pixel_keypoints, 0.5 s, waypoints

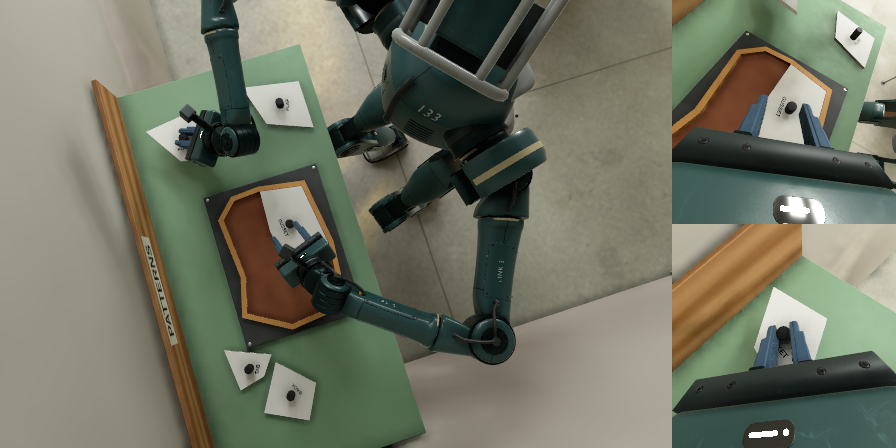R -341 -192 1107, -74 -14 66, 28 -95 12, 17. L -105 24 1070, -46 -51 73, 80 -59 9, 46. Base. Camera 1154, 1 -11 -99

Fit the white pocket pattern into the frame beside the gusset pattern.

R390363489359402485356390483 L488579490455536486444580484 B500500500
